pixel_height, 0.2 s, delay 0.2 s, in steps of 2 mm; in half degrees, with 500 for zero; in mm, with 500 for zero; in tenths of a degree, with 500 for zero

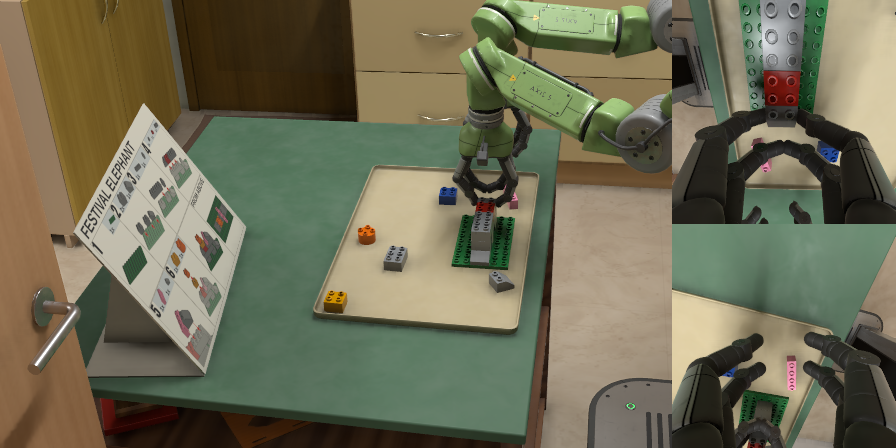R 239 923 1734, 0 100 0, 100 0 4, 43, tips 18 -29 147, 18 30 147, -18 30 147, -18 -30 146. L 199 935 1583, 1 100 6, -97 0 22, 24, tips 19 17 145, 18 -23 145, -18 -5 141, -18 5 141. Base. Camera 1762, -4 53 85, 100 7 0

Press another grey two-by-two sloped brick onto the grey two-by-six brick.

R495146420500500500499i500500500m500500500r500500500 L486194413501500499487t500501500i500501500m500499500r500501500 B500500500
